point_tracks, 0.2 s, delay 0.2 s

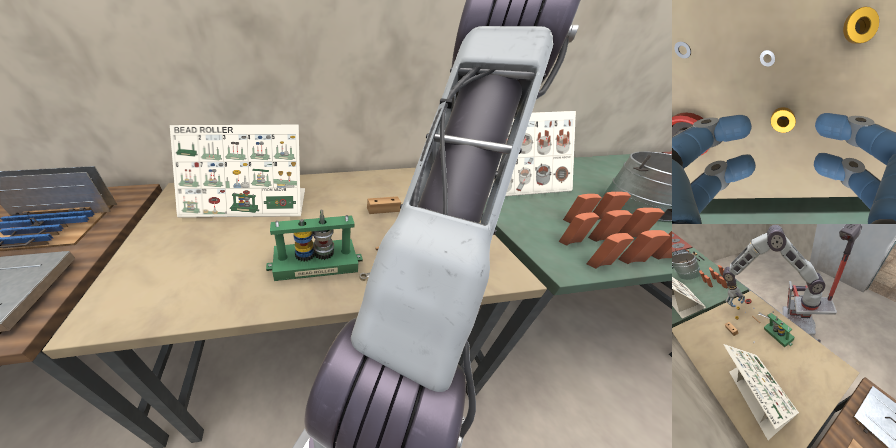R 354 -12 801, 1 80 60, -14 -59 79, 48, tips 18 -32 131, 18 32 130, -18 32 131, -18 -32 131. Head -56 37. Camera 530, 0 -80 -60
0: (463.7, 183.6, 0.729)
1: (458.2, 225.7, 0.774)
2: (447.1, 212.7, 0.828)
3: (0.018, -0.032, 0.131)
4: (0.018, 0.032, 0.130)
5: (-0.018, 0.032, 0.131)
6: (-0.018, -0.032, 0.131)
head: (-0.969, 0.646)

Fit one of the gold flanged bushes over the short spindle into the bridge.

0: (462.6, 188.2, 0.737)
1: (456.6, 229.0, 0.784)
2: (446.8, 217.1, 0.833)
3: (0.018, -0.027, 0.131)
4: (0.018, 0.027, 0.130)
5: (-0.018, 0.026, 0.131)
6: (-0.018, -0.026, 0.131)
head: (-0.966, 0.646)
